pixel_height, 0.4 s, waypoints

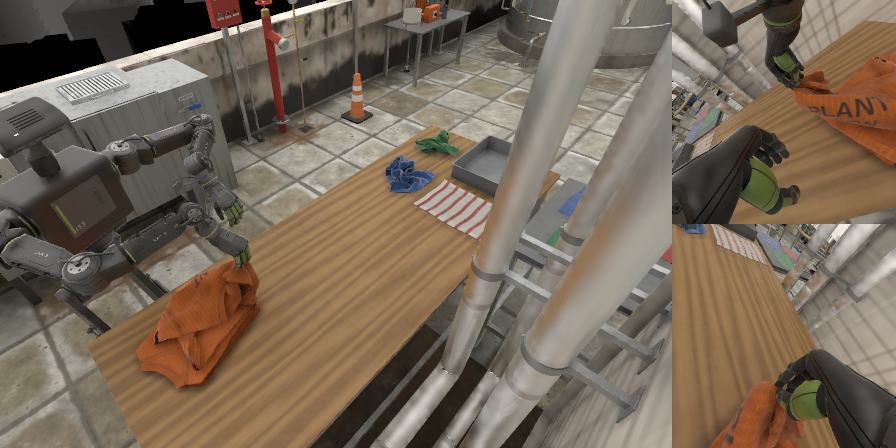R -347 894 796, -6 100 -1, 99 6 -13, 0, tips 18 48 121, 23 60 126, 4 53 124, -13 51 122, -28 52 109. L -427 891 984, -1 100 0, -81 0 59, 40, tips 15 -19 125, 21 -75 125, 4 -75 125, -12 -75 122, -27 -77 109. Base. Camera 1113, -3 68 73, 100 4 0

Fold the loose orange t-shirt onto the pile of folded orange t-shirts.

R244259202500500500500t501520489i497480492m501495498r500501500l500500500 L226219222t500500500i500500500m500500500r500500500l500500500 B500500500
